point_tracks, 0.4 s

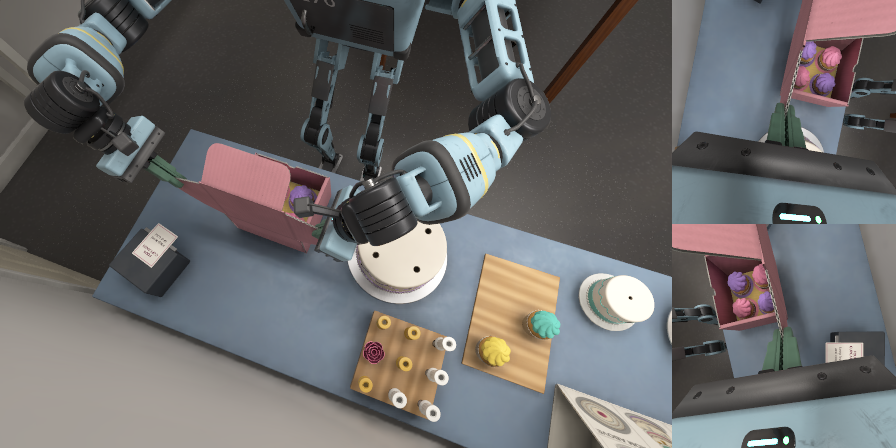R -316 -88 662, 48 47 74, -37 87 -31, 2. L -30 14 618, -44 14 89, 34 -89 31, 2. Base. Camera 819, -2 -34 -94
0: (118.1, 139.8, 0.573)
1: (179.1, 174.6, 0.665)
2: (173.4, 183.7, 0.659)
10: (349.9, 220.9, 0.512)
11: (321.2, 225.3, 0.622)
12: (317.1, 235.8, 0.615)
base: (0.000, 0.000, 0.000)

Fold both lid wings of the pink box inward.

0: (133.4, 126.1, 0.586)
1: (186.9, 169.4, 0.673)
2: (179.9, 176.5, 0.667)
10: (353.5, 201.2, 0.528)
11: (321.0, 216.7, 0.632)
12: (319.6, 226.7, 0.625)
